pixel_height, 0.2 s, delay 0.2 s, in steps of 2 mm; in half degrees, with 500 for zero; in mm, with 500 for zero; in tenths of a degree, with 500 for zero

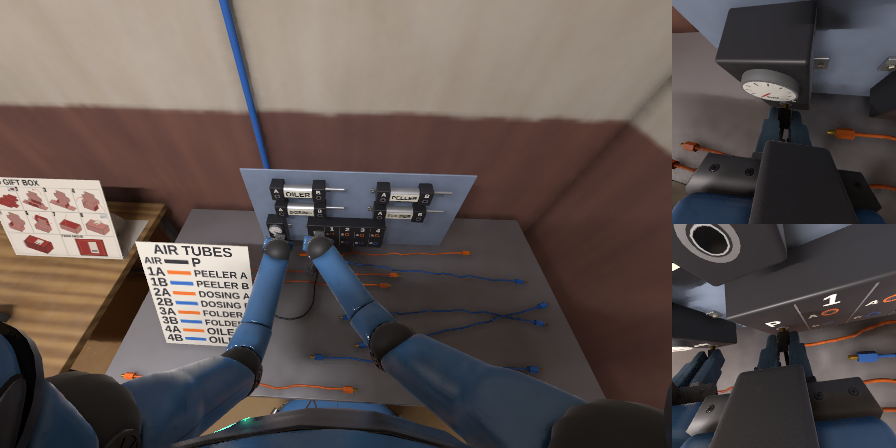R -73 788 550, -13 75 65, 98 20 -3, 16. L -217 807 556, -21 73 65, 95 31 -4, 16. Base. Camera 1638, 0 78 63, 100 0 0

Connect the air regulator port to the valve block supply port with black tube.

R315238424503501500484 L278240413503502500484 B500500500
